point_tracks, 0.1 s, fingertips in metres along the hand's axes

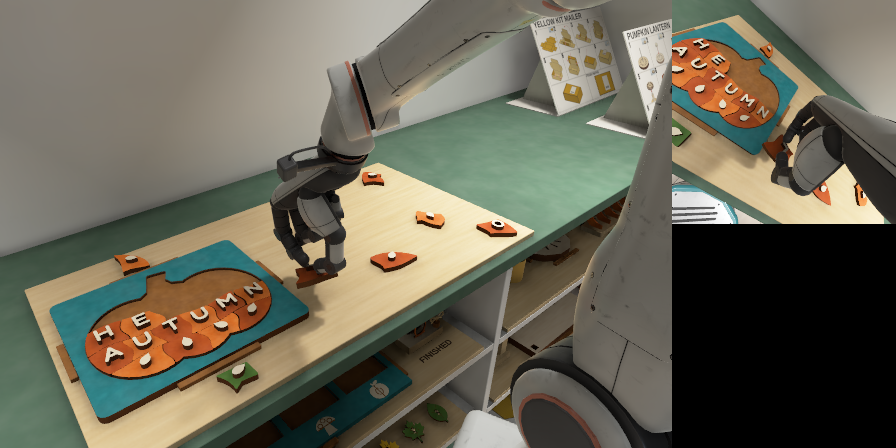R -32 69 761, 15 91 38, -65 -20 74, 10, tips 24 45 155, 25 88 157, 9 64 89, -14 61 79, -31 60 72. Base. Camera 1313, -3 -86 -50
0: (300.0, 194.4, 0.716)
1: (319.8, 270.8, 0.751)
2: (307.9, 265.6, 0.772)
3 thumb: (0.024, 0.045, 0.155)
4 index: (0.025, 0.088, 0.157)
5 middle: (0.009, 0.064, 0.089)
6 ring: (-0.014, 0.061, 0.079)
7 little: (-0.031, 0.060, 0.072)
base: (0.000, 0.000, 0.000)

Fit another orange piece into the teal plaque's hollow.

0: (292.3, 194.0, 0.719)
1: (308.2, 270.6, 0.754)
2: (302.3, 266.5, 0.770)
3 thumb: (0.025, 0.051, 0.153)
4 index: (0.026, 0.083, 0.155)
